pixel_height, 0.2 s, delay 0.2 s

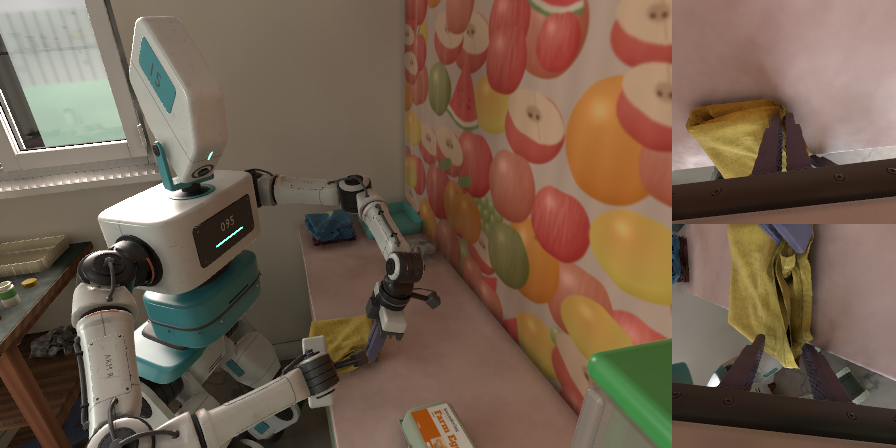R -97 691 689, -10 67 73, 9 74 -66, 55. L 30 672 700, -30 95 8, 5 10 -99, 6. Base. Camera 701, -3 43 90, 100 8 0

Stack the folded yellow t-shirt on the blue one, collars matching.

R317365011500501500477 L369353029500500500499 B500500500
